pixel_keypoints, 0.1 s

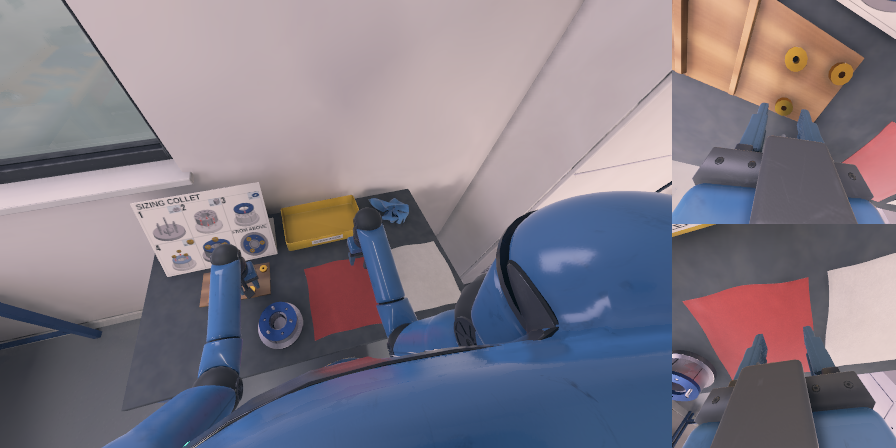R 86 121 848, -1 58 81, 97 -19 14, 54. L -307 223 856, 0 59 81, 89 -36 27, 44. Base. Camera 876, 0 -58 -81

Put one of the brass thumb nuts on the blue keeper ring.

R527523500 L402572505422587506405600504 B500500500
